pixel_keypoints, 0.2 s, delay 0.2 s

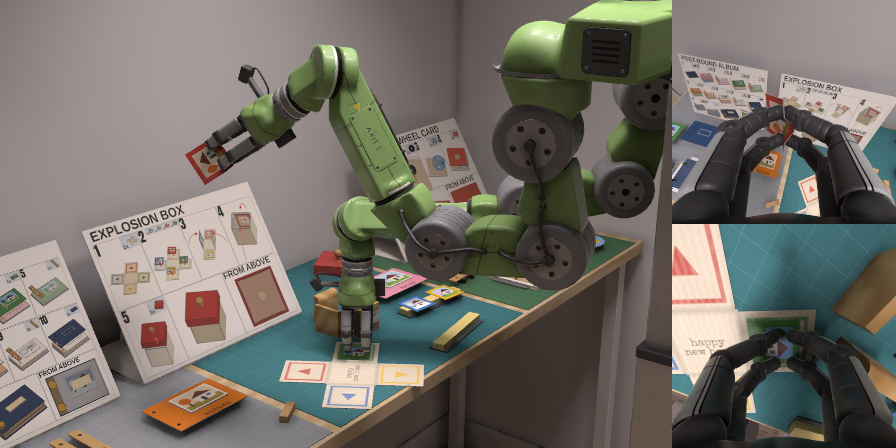R 42 232 1880, 1 95 31, 10 -31 94, 7, tips 18 -12 145, 18 11 145, -18 10 145, -18 -12 145. L -188 -117 1596, -73 44 52, 44 -29 85, 0, tips 18 6 146, 18 -6 145, -18 -6 145, -18 6 146. Base. Camera 833, -1 -95 -32

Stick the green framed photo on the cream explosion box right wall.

R519597492520689490521677494t500497502i500504502m500505502r500498501 L436338500389391500382395500t500485492i500516492m501514493r501484492 B500500500
